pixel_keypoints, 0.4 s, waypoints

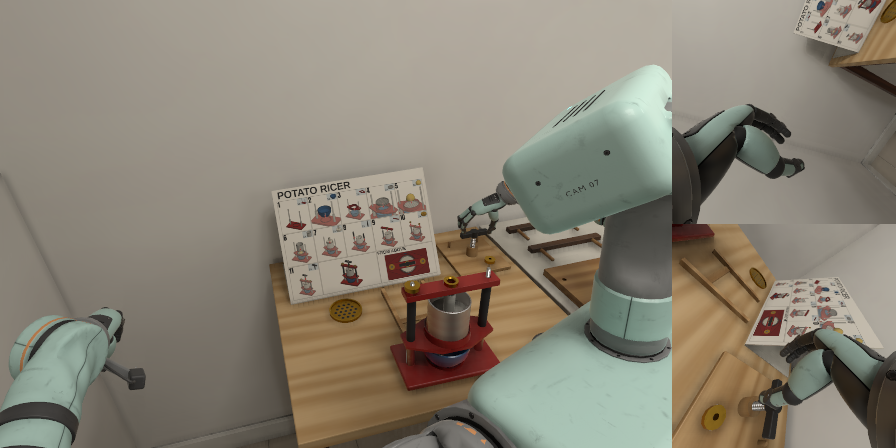R 375 16 1152, -1 74 67, -100 -5 4, 55, tips 13 5 105, 18 73 105, 3 73 105. L -348 193 660, -30 67 67, 7 72 -69, 34, tips 12 -16 104, 18 -63 105, 4 -63 105. Base. Camera 745, -7 -86 -50

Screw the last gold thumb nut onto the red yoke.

R659478553670535528638534537t500500500i500500500m500499500 L269623500t500500500i500500500m500500500 B500500500
